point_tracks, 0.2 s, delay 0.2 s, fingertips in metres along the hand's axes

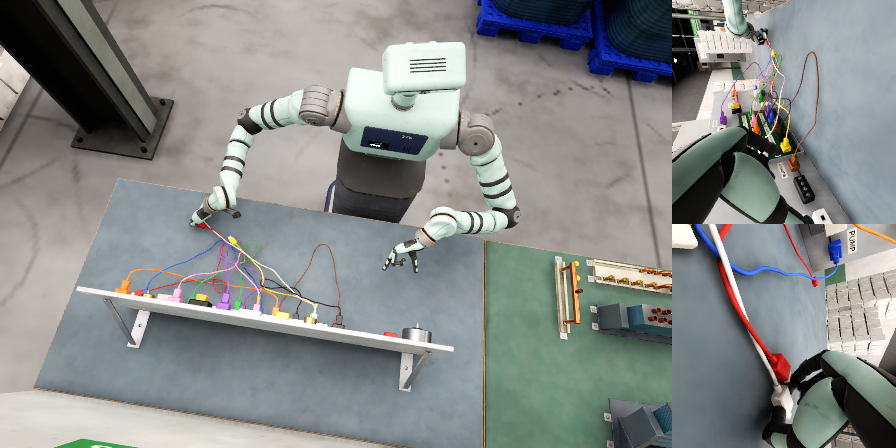R -499 -27 1359, -39 -4 92, -74 62 -28, 6, tips 15 27 89, 15 54 90, 5 38 53. L 202 142 1167, -8 91 41, 100 8 4, 61, tips 13 10 103, 13 -89 104, 5 -37 62. Base. Camera 1290, 6 -35 -93
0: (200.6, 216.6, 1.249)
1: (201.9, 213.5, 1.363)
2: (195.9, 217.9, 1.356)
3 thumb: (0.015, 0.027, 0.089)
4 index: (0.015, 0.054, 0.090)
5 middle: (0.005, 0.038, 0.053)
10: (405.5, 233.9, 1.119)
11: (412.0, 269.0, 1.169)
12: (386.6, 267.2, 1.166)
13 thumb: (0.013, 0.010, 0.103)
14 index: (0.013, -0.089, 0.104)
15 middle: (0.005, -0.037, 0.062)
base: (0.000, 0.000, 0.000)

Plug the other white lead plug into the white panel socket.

0: (201.1, 217.4, 1.248)
1: (201.6, 214.7, 1.362)
2: (197.0, 218.0, 1.356)
3 thumb: (0.016, 0.037, 0.085)
4 index: (0.017, 0.044, 0.086)
5 middle: (0.005, 0.036, 0.060)
10: (405.5, 233.9, 1.119)
11: (412.0, 269.0, 1.169)
12: (386.7, 267.2, 1.166)
13 thumb: (0.013, 0.010, 0.104)
